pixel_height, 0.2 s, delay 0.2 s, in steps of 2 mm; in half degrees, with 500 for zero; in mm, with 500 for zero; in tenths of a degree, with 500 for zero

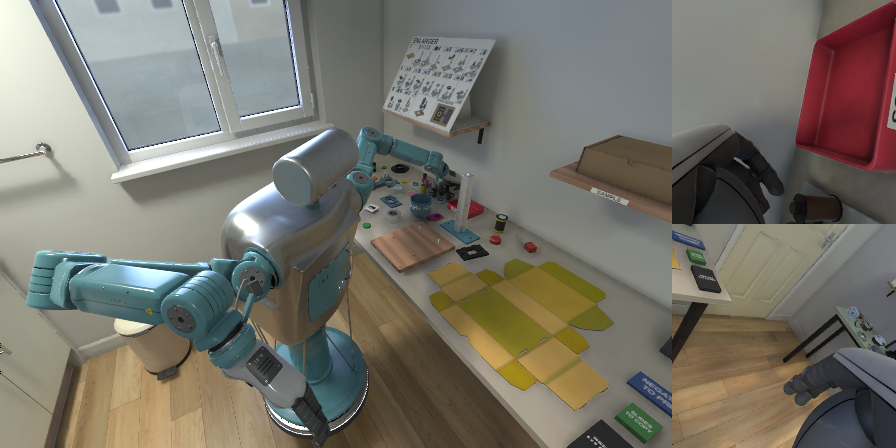R -113 499 235, 0 100 0, 83 0 -56, 96, tips 15 -12 123, 21 106 124, 4 106 125. L 452 732 1265, 0 90 44, -100 0 -1, 15, tips 17 -26 106, 17 -68 108, 7 -44 74. Base. Camera 1541, -5 57 82, 100 9 0

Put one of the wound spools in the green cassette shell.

L448192398500500500491t501495500i501508500m500500500 B500500500
